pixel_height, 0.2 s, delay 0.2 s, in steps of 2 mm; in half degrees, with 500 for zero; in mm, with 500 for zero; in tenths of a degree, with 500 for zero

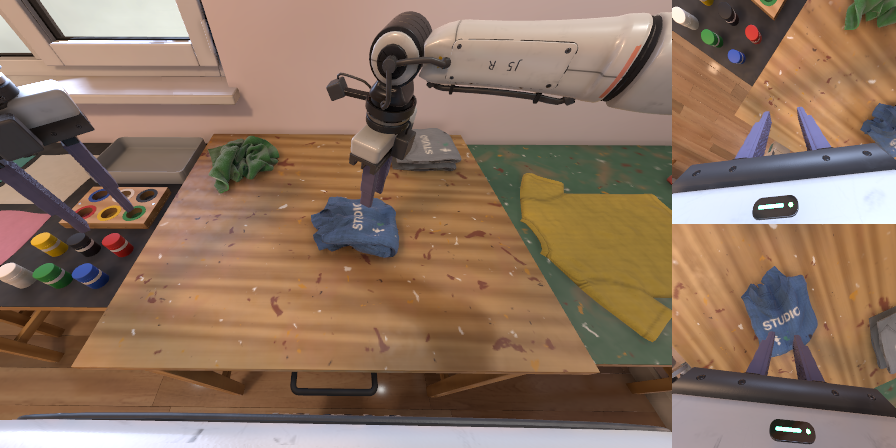R 75 349 368, -1 99 11, 57 -8 82, 34. L -359 276 251, 0 100 0, 71 0 70, 49. Base. Camera 1306, 0 77 63, 100 0 0

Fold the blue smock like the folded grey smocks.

R349195471494468497497 L101211515500500500500 B500500500
